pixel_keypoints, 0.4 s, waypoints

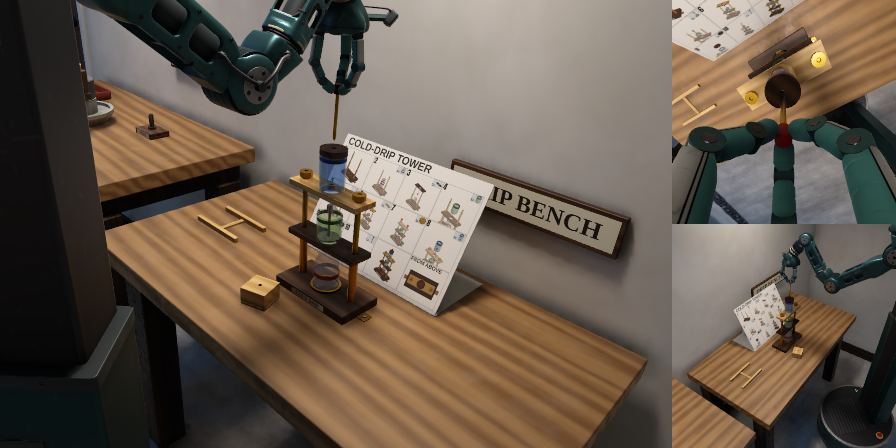R 3 -254 1000, -6 89 44, -25 42 -87, 10, tips 0 -14 152, 12 7 152, -11 6 151. Base. Camera 687, 6 -89 -45

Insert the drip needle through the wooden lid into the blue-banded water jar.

R504198504502298500499302508t500508496i489493494m509495495 B500500500
